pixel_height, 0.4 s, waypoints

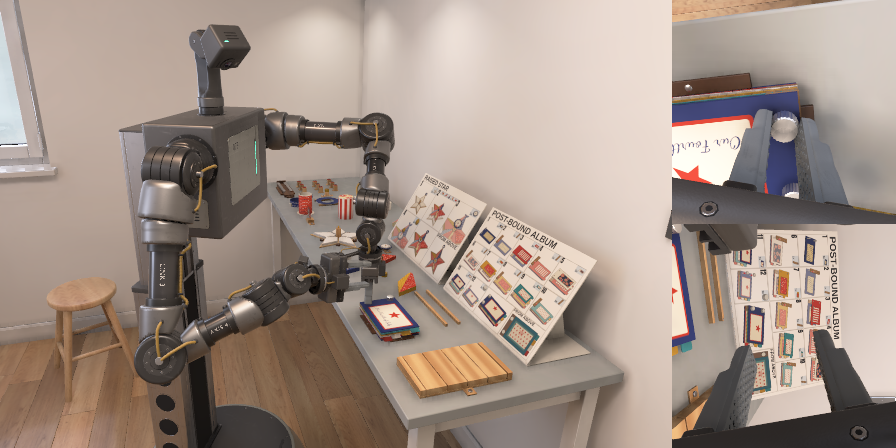R 76 535 1109, 83 16 54, 8 -98 17, 43. L 101 687 1271, 0 100 0, 5 0 100, 19. Base. Camera 731, 0 34 94, 100 -1 0

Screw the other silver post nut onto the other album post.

R363273197 L367296044500500500515 B500500500
